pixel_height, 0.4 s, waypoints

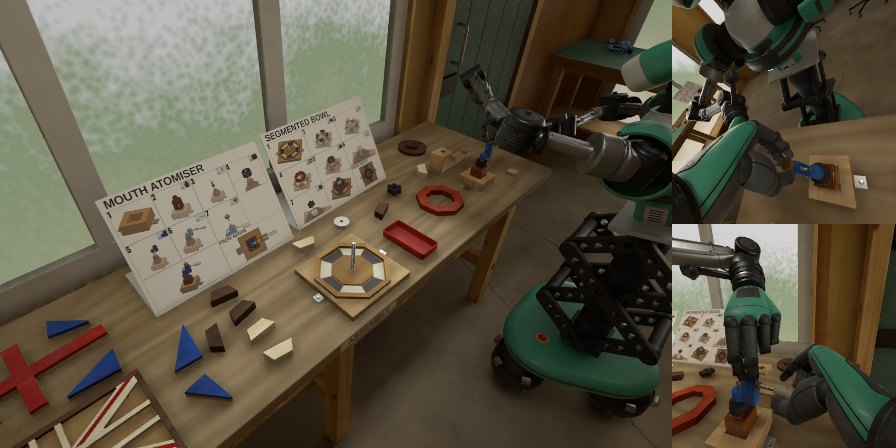R 577 655 1275, -74 63 -23, -58 -42 70, 15, tips 15 26 124, 15 68 126, 6 44 74, -10 40 66, -22 40 60. L 532 627 1235, 0 100 0, -97 0 26, 13, tips 14 -33 124, 24 -61 126, 6 -62 126, -10 -43 56, -22 -42 51. Base. Camera 789, 1 63 78, 100 -1 0

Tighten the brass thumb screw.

R497140134500500500499t501499500i500500500m500500500r500500500l500500500 L490138162500445500508t500505500i500494500m500495500r500501501l501500501 B500500500
